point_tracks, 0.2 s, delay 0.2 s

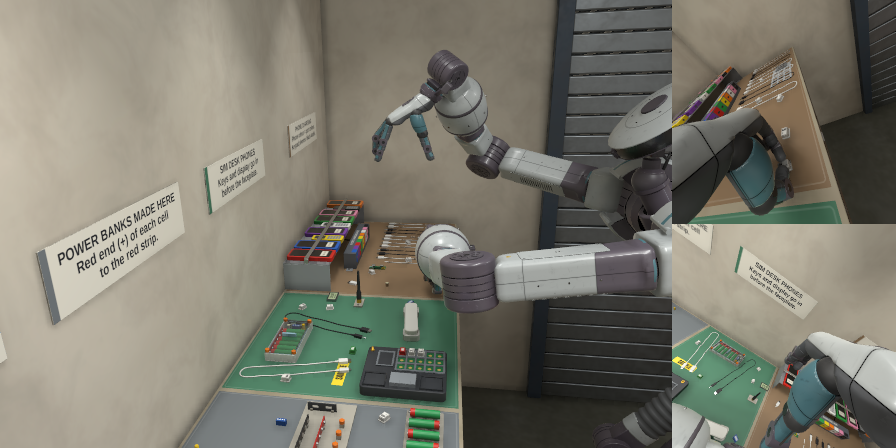R 189 -192 1490, 5 95 31, -98 -2 20, 119, tips 21 -14 152, 30 130 154, 6 130 154. L 322 218 1751, 4 95 32, 8 31 -95, 0, tips 24 -42 133, 27 -71 136, 9 -54 82. Base. Camera 773, -4 -95 -31
0: (402.5, 110.2, 1.453)
1: (428.2, 153.7, 1.476)
2: (378.0, 154.2, 1.504)
3: (0.021, -0.014, 0.152)
4: (0.030, 0.130, 0.154)
5: (0.006, 0.130, 0.154)
10: (434.2, 255.6, 1.713)
11: (434.4, 291.0, 1.742)
12: (432.8, 288.4, 1.761)
13: (0.024, -0.042, 0.133)
14: (0.027, -0.071, 0.136)
15: (0.009, -0.054, 0.082)
base: (0.000, 0.000, 0.000)

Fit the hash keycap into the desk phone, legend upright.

0: (402.5, 110.1, 1.453)
1: (428.2, 153.7, 1.476)
2: (378.0, 154.1, 1.504)
5: (0.006, 0.130, 0.155)
10: (434.7, 247.9, 1.658)
11: (435.4, 284.6, 1.686)
12: (432.9, 282.1, 1.704)
13: (0.025, -0.046, 0.131)
14: (0.028, -0.067, 0.134)
15: (0.009, -0.055, 0.079)
